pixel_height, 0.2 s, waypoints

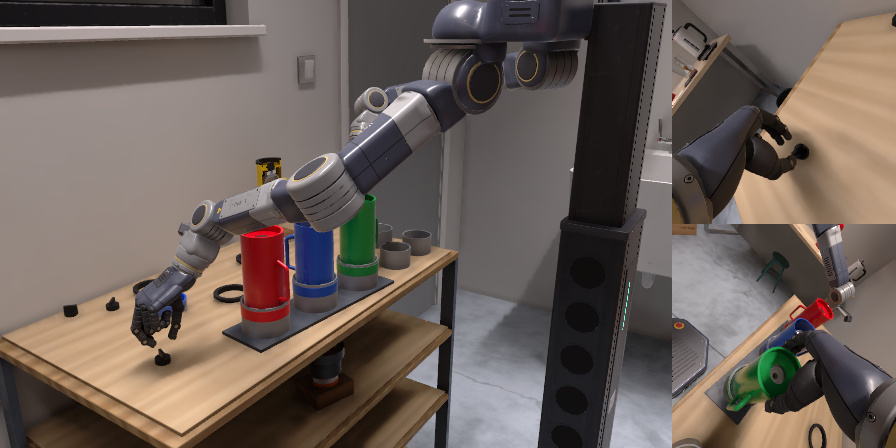R 44 387 1359, -1 100 0, -43 -1 -90, 79, tips 13 -2 125, 24 92 126, 6 92 124, -10 41 57, -22 41 52. L -334 547 1011, 0 100 0, 87 0 49, 24, tips 15 -27 124, 24 -66 125, 6 -66 126, -10 -40 66, -21 -39 60. Base. Camera 615, 0 31 95, 100 1 0

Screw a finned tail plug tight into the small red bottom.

R356204215500535498485t505557491i498472498m500473495r500501499l500500500 L160335068500500500500t500500500i500500499m500500500r499500500l500500500 B500500500
